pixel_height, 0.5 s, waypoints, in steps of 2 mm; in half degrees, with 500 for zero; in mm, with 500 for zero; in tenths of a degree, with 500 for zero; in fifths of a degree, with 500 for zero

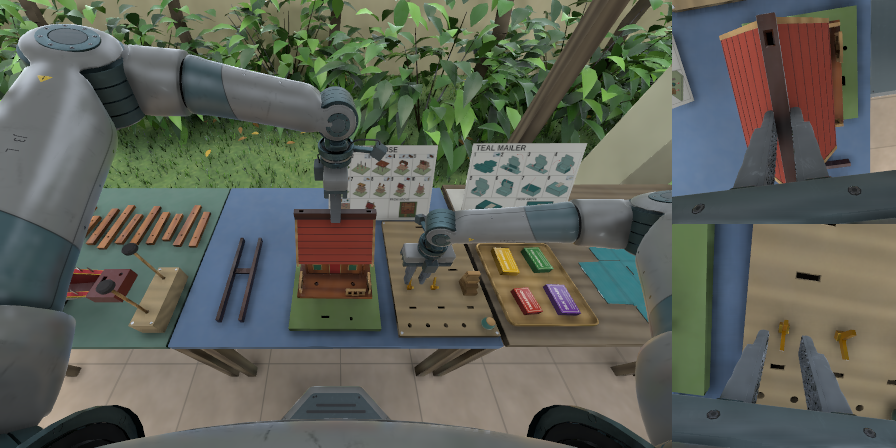R 244 700 357, 0 100 0, 100 0 1, 35. L -1 462 416, 0 100 0, 0 0 -100, 16. Base. Head 0 50. Camera 1549, 0 77 64, 100 0 0

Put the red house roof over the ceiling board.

R413278425 L335217537500501500485 B500500500
